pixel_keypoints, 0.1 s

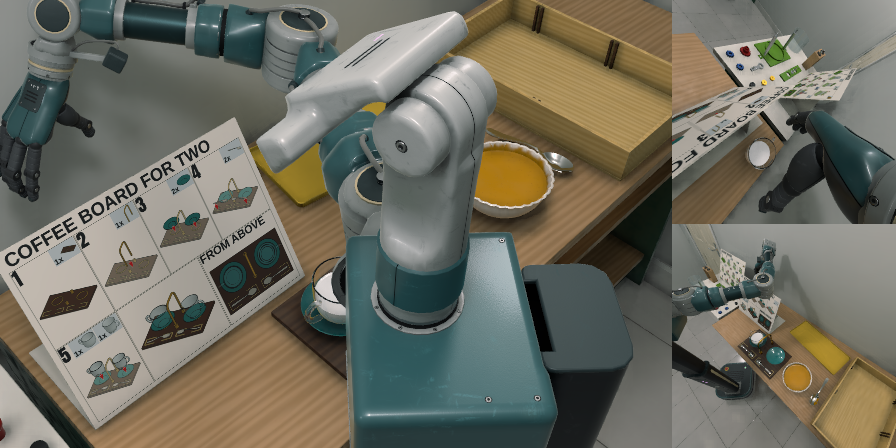R -400 -90 1197, 2 57 82, -49 72 -49, 96, tips 15 -19 120, 21 112 121, 4 112 122, -13 113 118, -28 110 98. Base. Camera 1090, -1 -69 -72

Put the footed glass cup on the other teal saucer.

R185346505235385506187471505t500500500m500500500r500500500l500501500 B500500500
